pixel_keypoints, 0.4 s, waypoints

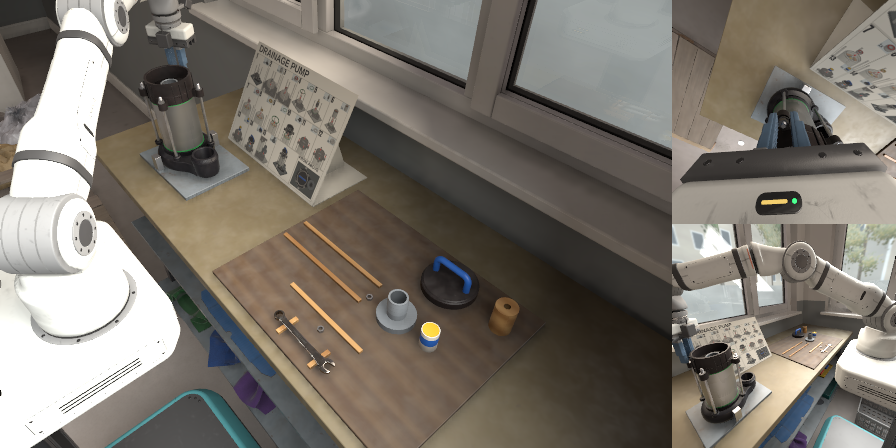R -422 -416 1288, 0 73 69, 97 17 -18, 17. Base. Camera 809, -1 -73 -68

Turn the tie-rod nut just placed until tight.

R331202500336271494348267506 B500500500
